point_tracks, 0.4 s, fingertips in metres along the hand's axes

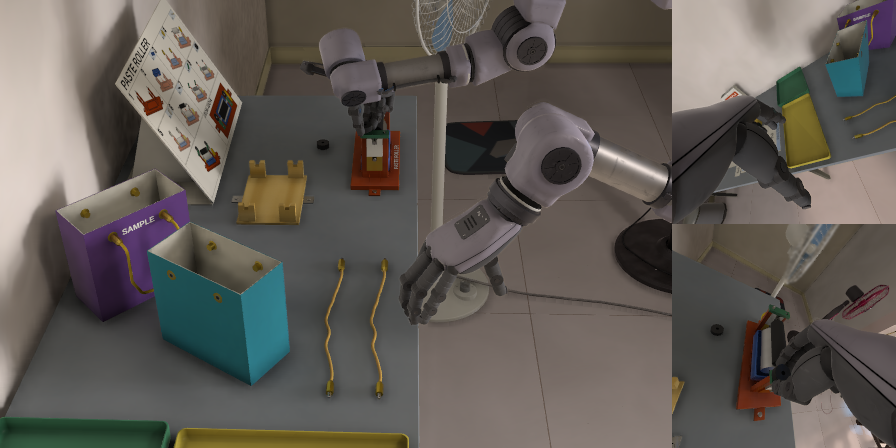R 56 -192 1868, 3 82 57, 51 -50 70, 18, tips 14 31 124, 22 64 125, 5 63 125, -12 43 56, -28 40 51. L 147 87 1187, 3 82 57, 98 -14 14, 96, tips 15 12 123, 26 -105 124, 5 -106 125, -16 -106 122, -40 -102 103. Base. Camera 1041, -3 -82 -57
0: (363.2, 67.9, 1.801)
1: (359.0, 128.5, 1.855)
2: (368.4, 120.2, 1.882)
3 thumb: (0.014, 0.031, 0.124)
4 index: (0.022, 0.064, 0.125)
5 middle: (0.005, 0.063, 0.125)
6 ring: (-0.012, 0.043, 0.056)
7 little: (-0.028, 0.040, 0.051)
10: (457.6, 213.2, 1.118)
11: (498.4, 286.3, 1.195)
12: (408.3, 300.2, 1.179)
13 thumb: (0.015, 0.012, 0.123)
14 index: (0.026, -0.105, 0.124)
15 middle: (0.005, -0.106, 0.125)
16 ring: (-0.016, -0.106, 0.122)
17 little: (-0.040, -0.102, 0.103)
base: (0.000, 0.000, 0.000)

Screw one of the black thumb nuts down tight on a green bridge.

0: (362.4, 67.6, 1.800)
1: (360.4, 126.5, 1.860)
2: (366.6, 121.3, 1.877)
3 thumb: (0.016, 0.037, 0.122)
4 index: (0.022, 0.060, 0.124)
5 middle: (0.005, 0.060, 0.124)
10: (457.4, 213.1, 1.119)
11: (498.4, 286.1, 1.195)
12: (408.2, 300.1, 1.179)
